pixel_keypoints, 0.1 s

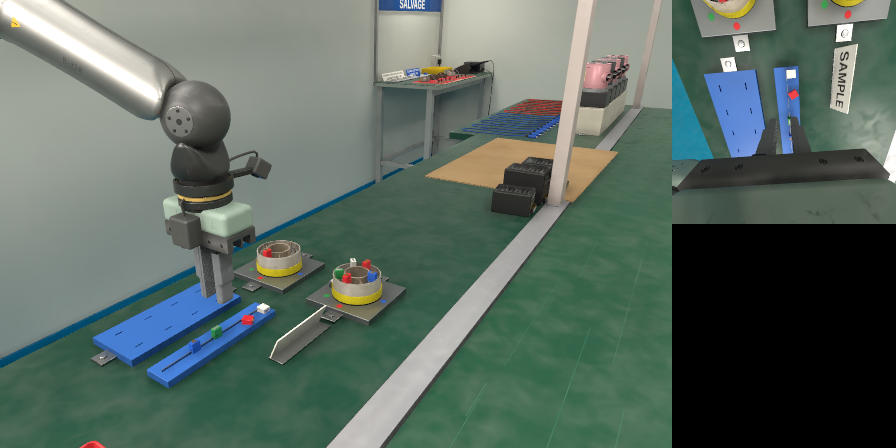R -154 85 641, 2 93 38, 82 20 -53, 18. Base. Camera 386, -1 -93 -37

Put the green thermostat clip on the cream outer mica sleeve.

R363493476364618477385631477 B500500500
